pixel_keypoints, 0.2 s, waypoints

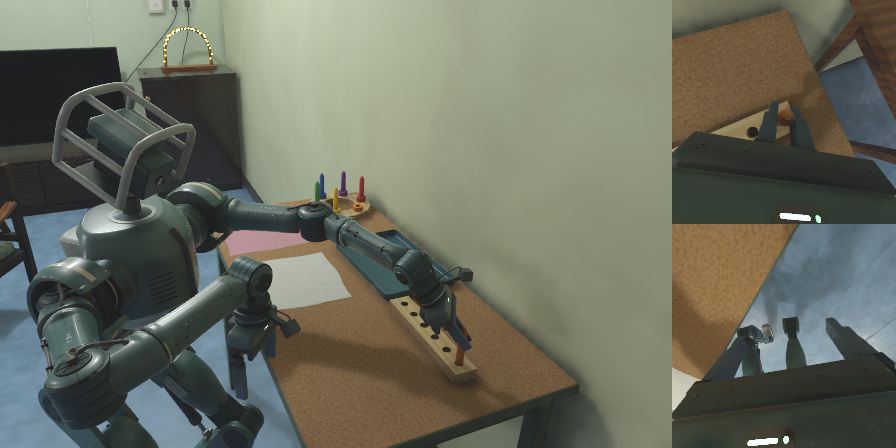R -150 278 1000, -1 90 43, -32 41 -86, 110. L 281 255 1150, 58 78 22, -22 42 -88, 17. Base. Camera 1613, 1 -90 -43

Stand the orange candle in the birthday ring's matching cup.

R417640500 L596578495626647498626634493 B500500500
